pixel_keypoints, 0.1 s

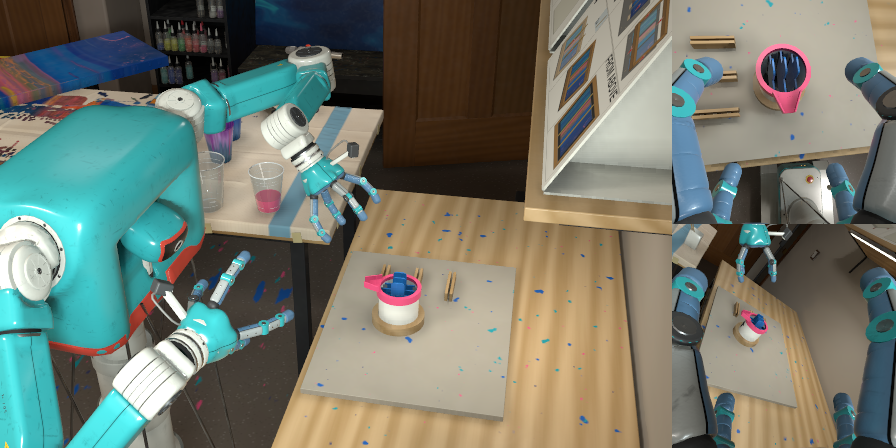R -134 111 1226, 46 -41 79, 89 27 -38, 126, tips 0 -73 123, 72 0 123, 0 72 123, -72 0 123. L 29 -12 1619, 58 80 14, 31 -6 -95, 110, tips 0 62 123, 62 0 123, 0 -62 123, -62 0 123. Base. Camera 1907, -2 -85 -52

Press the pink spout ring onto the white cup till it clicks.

done
